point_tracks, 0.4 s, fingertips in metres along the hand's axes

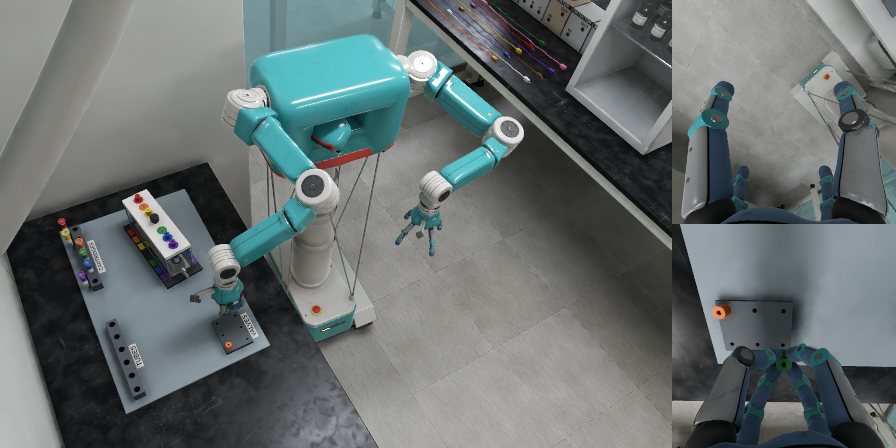R -296 225 1564, -9 61 79, 23 -76 61, 11, tips 0 -13 122, 12 0 123, 0 12 123, -12 0 123. L 249 31 1696, -9 61 79, -90 29 -33, 126, tips 0 73 123, 73 0 123, 0 -73 123, -73 0 123. Base. Camera 1483, 9 -61 -79
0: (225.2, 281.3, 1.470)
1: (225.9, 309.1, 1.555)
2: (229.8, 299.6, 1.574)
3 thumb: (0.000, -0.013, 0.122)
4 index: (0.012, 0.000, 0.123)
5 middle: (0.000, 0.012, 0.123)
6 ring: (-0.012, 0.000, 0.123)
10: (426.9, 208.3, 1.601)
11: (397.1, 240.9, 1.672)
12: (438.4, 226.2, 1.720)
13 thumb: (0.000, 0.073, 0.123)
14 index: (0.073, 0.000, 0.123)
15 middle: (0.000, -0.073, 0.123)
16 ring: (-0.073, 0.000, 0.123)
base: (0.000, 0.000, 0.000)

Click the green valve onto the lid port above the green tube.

0: (201.0, 249.2, 1.466)
1: (203.9, 277.2, 1.554)
2: (206.3, 271.3, 1.566)
3 thumb: (0.000, -0.004, 0.118)
4 index: (-0.002, 0.000, 0.116)
5 middle: (0.000, -0.004, 0.115)
6 ring: (0.004, 0.000, 0.114)
10: (426.9, 208.2, 1.601)
11: (397.1, 240.8, 1.671)
12: (438.4, 226.1, 1.720)
